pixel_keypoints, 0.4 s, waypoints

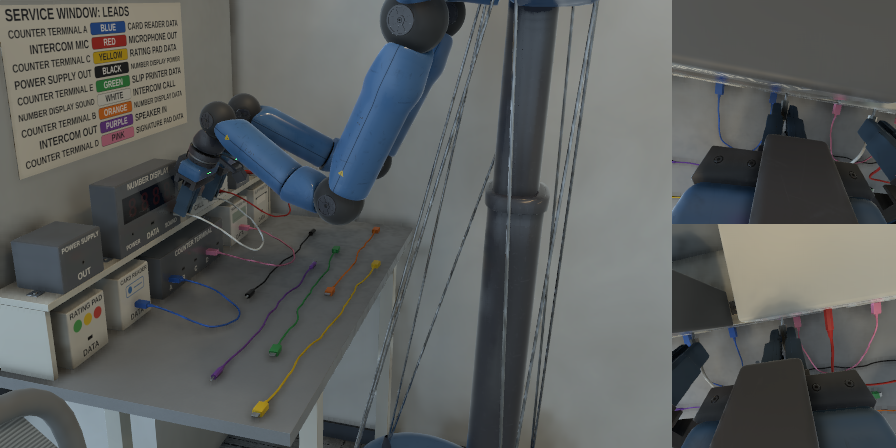R -299 -74 1619, -41 82 40, 28 -31 91, 10. L -337 -35 1498, -41 82 40, 29 -30 91, 10. Base. Camera 655, 1 -95 -32

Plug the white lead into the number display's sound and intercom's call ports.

R390388501371454504375450499 L363406501347472498343477504 B501500500
